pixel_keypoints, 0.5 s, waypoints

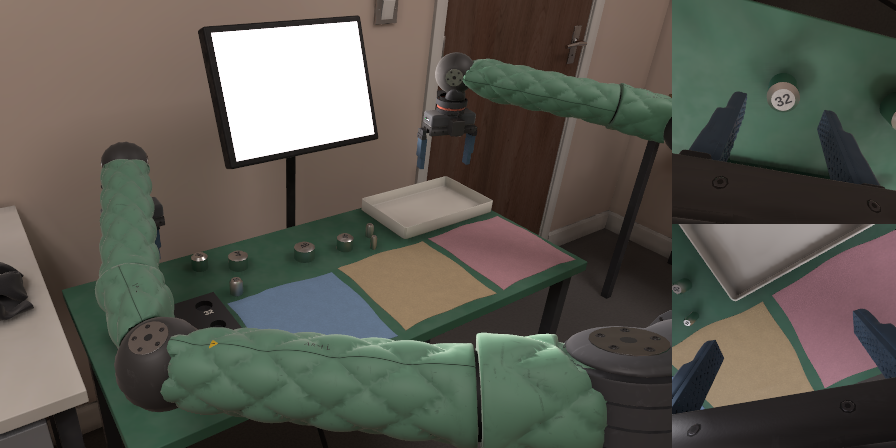R 256 -150 1391, -3 88 48, 95 -12 29, 110. L -408 70 1213, -4 88 48, 84 -24 50, 61. Base. Camera 727, 4 -88 -48

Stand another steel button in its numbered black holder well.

R612332500 L298494514323562512288576515 B500500500
